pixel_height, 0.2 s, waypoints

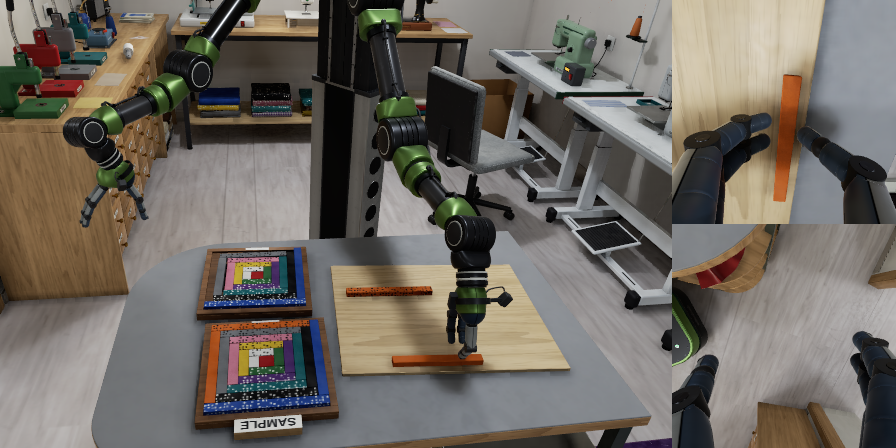R -537 732 1190, -12 98 -17, -80 -19 -57, 126, tips 0 -75 146, 12 74 147, -12 74 147. L 289 773 810, 0 100 0, 7 0 -100, 25, tips 0 22 146, 12 -20 147, -12 -20 147. Base. Camera 828, 2 52 85, 100 -4 0

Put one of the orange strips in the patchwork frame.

R113217095500500500500 L458343056500500500500t500500500i500501500m500500500 B530474501
